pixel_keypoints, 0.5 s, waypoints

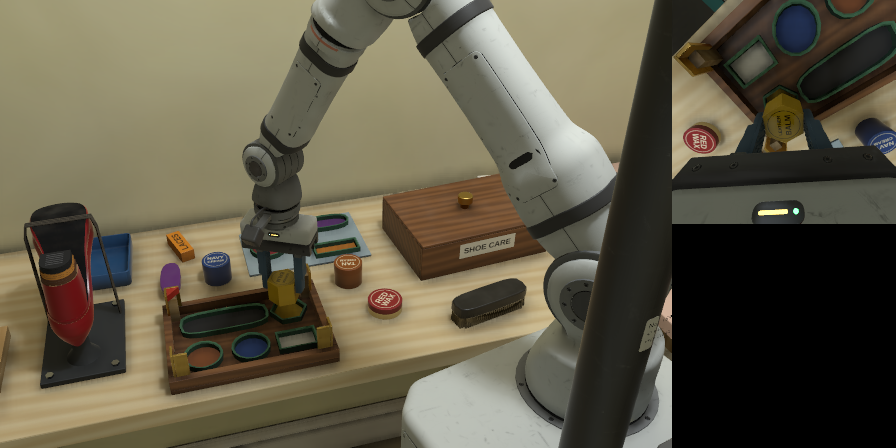R -85 93 1149, 3 84 54, -96 -12 23, 44. Base. Camera 769, -2 -84 -54

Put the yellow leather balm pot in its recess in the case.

R443495503465593503430584502 B500500500
